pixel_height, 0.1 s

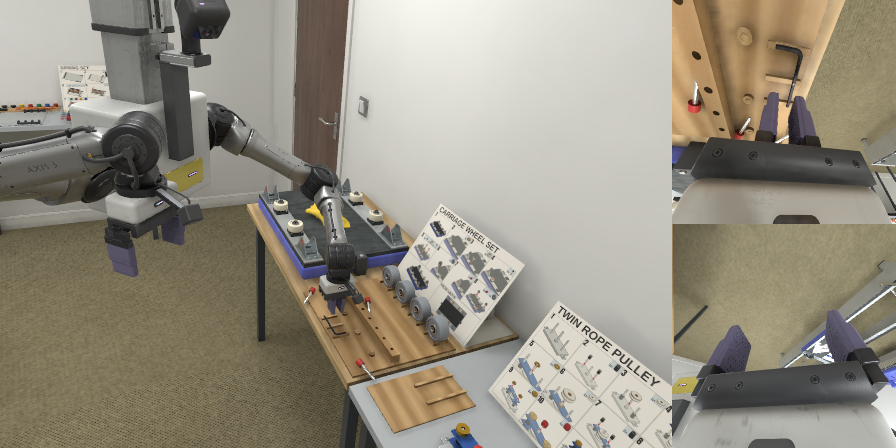R -262 390 624, 0 100 0, -38 0 -93, 94. L 58 857 1115, 0 100 0, -92 0 -38, 16. Base. Camera 932, 3 46 89, 100 -7 0

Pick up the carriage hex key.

L335307072 B500500500
